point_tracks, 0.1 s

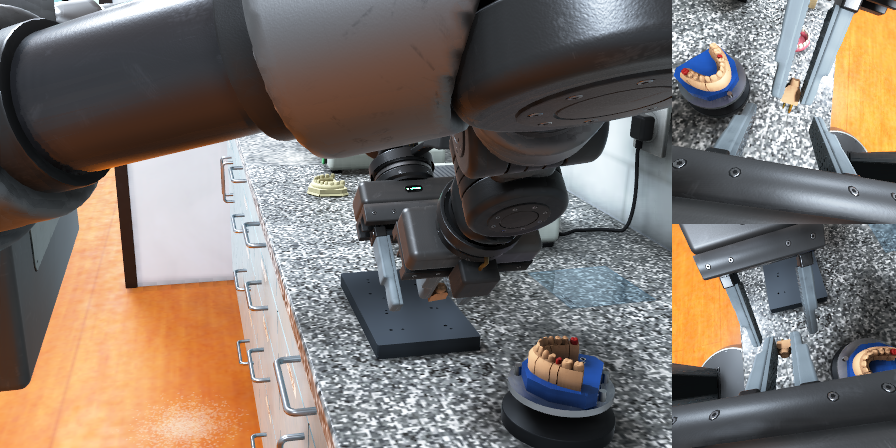R 98 56 730, -11 44 89, 98 -7 16, 16. L 92 69 767, 15 89 -43, -98 7 -20, 60. Camera 429, 0 -95 -32
0: (472.5, 226.2, 0.624)
1: (419.9, 283.6, 0.728)
2: (456.4, 280.5, 0.733)
10: (404.9, 187.7, 0.818)
11: (389.0, 296.4, 0.759)
12: (465.4, 289.5, 0.775)

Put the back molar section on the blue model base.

0: (475.0, 223.0, 0.620)
1: (430.7, 281.2, 0.725)
2: (451.3, 279.7, 0.728)
10: (404.0, 182.3, 0.820)
11: (388.1, 290.2, 0.761)
12: (464.2, 283.5, 0.777)
